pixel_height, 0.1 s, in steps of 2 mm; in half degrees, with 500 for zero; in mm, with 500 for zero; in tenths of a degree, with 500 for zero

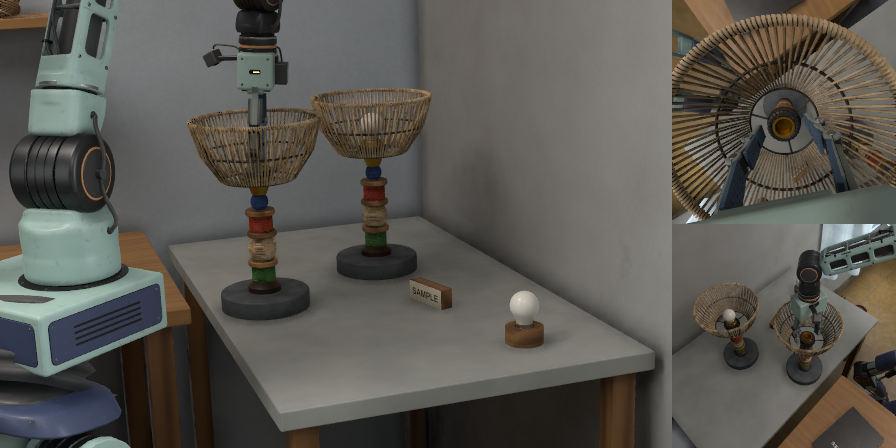R -150 342 1887, -7 100 1, 3 0 100, 70. Base. Camera 1350, -1 24 97, 100 4 0

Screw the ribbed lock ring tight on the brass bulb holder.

R256159502501444492500 B500500500
